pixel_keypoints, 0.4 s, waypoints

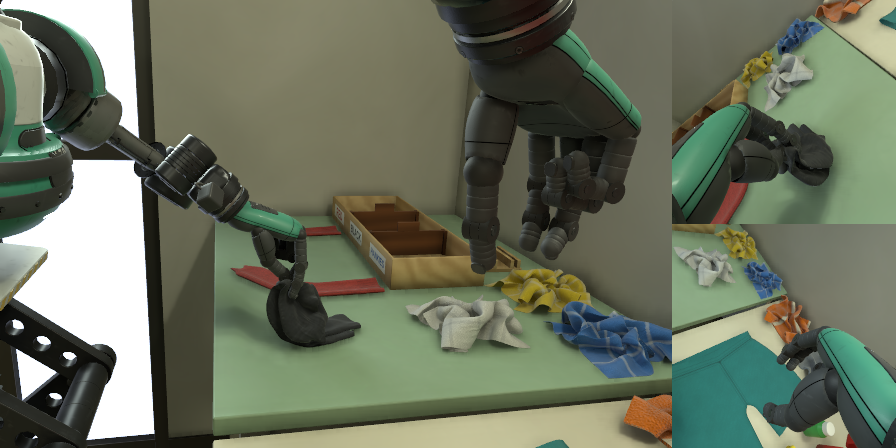R 118 12 354, -5 96 27, 78 -13 62, 49, tips 15 15 125, 23 79 126, 6 79 126, -10 40 66, -22 39 59. L -71 91 778, 11 95 30, -95 19 -25, 0, tips 15 -59 117, 29 -52 125, 5 -40 119, -10 -43 56, -22 -42 51. Base. Camera 377, 4 -96 -26

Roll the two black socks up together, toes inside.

R704241500t500500500m500500500r500500500l500499499 L452480523442599513456597516t504485489i490516492m500504498r500500500l500500500 B500500500
